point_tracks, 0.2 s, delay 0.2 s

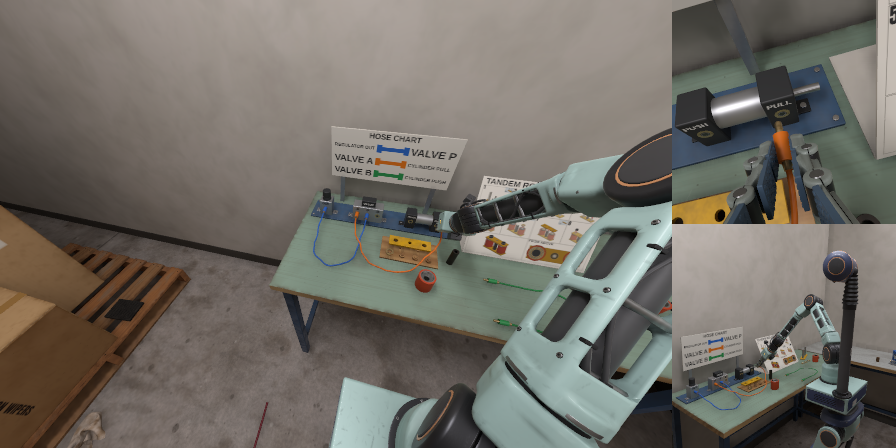R 401 15 842, 18 10 98, 97 16 -19, 14. Base. Head 14 45. Camera 716, 0 -71 -70
0: (452.3, 223.8, 0.724)
1: (436.8, 226.1, 0.845)
2: (446.4, 227.7, 0.839)
base: (0.000, 0.000, 0.000)
head: (0.248, 0.780)

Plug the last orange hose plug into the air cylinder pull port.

0: (448.7, 230.9, 0.763)
1: (435.7, 232.4, 0.882)
2: (441.2, 233.3, 0.879)
head: (0.246, 0.781)
